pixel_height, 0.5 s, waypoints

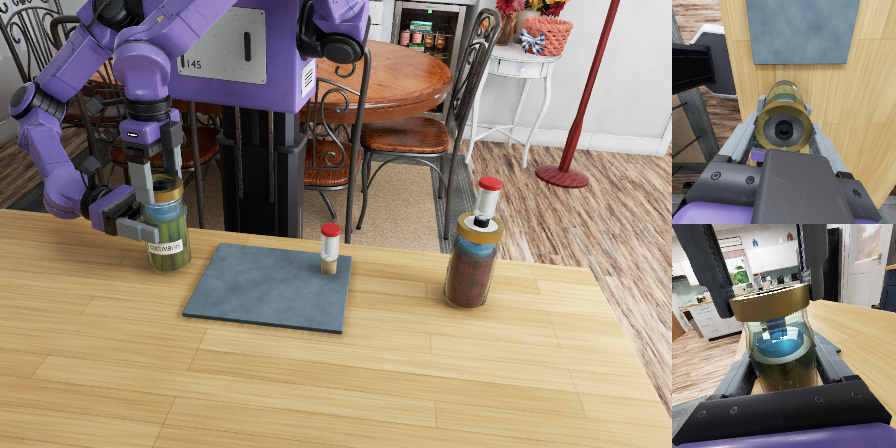R -274 491 787, 95 5 -32, -32 0 -95, 75. L -276 417 788, 0 100 0, -29 0 -96, 73. Base. Camera 579, 3 52 85, 100 -5 0

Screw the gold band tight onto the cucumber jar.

R166222087500500500481 L159188153500555500490
